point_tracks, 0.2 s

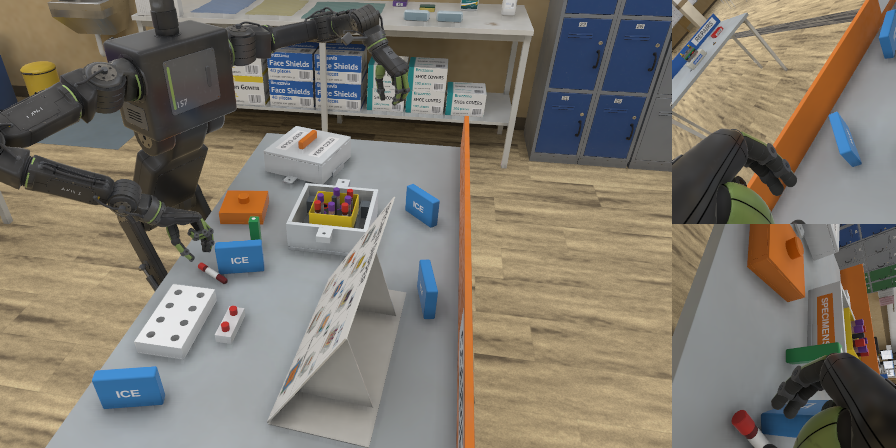R -343 68 1331, 39 89 23, 64 -44 63, 31, tips 15 24 124, 24 70 125, 7 70 126, -10 40 66, -22 39 60. L 152 -358 1521, 1 82 57, -77 -36 53, 30, tips 15 -24 125, 23 -69 126, 6 -69 125, -10 -40 66, -22 -39 59. Base. Camera 865, -1 -82 -57
0: (174.4, 207.1, 1.304)
1: (188.5, 255.4, 1.315)
2: (204.9, 245.6, 1.347)
3: (0.015, 0.024, 0.124)
4: (0.024, 0.070, 0.125)
5: (0.007, 0.070, 0.126)
6: (-0.010, 0.040, 0.066)
7: (-0.022, 0.039, 0.060)
10: (390.5, 54.3, 1.453)
11: (381.4, 94.7, 1.535)
12: (395.9, 98.7, 1.508)
13: (0.015, -0.024, 0.125)
14: (0.023, -0.069, 0.126)
15: (0.006, -0.069, 0.125)
16: (-0.010, -0.040, 0.066)
17: (-0.022, -0.039, 0.059)
base: (0.000, 0.000, 0.000)

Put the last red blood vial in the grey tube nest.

0: (175.9, 209.5, 1.309)
1: (189.7, 257.7, 1.320)
2: (206.1, 247.9, 1.352)
3: (0.015, 0.024, 0.125)
6: (-0.010, 0.041, 0.067)
10: (390.5, 54.3, 1.453)
11: (381.3, 94.6, 1.535)
12: (395.9, 98.7, 1.508)
